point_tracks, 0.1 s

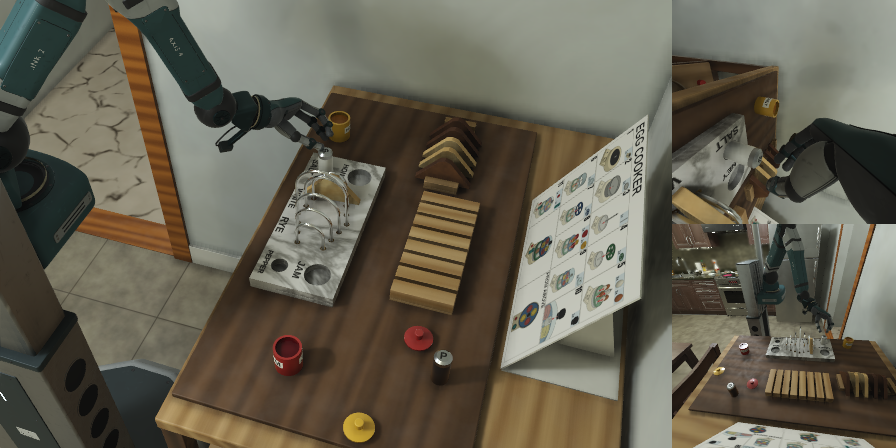R -30 -169 1436, 77 57 27, 32 -72 62, 20, tips 15 29 125, 22 64 126, 4 64 126. Base. Camera 1066, 0 -68 -73
0: (272.1, 101.1, 1.404)
1: (316.7, 145.0, 1.424)
2: (323.4, 132.0, 1.448)
3: (0.015, 0.029, 0.125)
4: (0.022, 0.064, 0.126)
5: (0.004, 0.064, 0.126)
base: (0.000, 0.000, 0.000)

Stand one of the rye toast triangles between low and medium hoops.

0: (295.0, 91.3, 1.418)
1: (339.1, 134.6, 1.438)
2: (345.2, 121.9, 1.463)
